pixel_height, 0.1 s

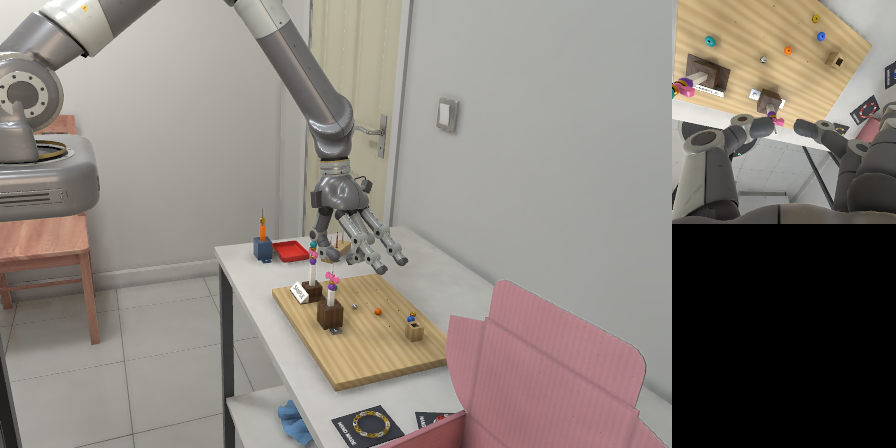R 38 442 976, 14 98 -15, 70 -20 -69, 24, tips 0 -25 158, 30 124 157, 0 22 160, -30 125 157. Base. Camera 602, 2 35 94, 100 -5 0

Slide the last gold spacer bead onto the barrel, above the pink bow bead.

R362256165502486502501t500499500i500501500m500498500r500500499 B500500500
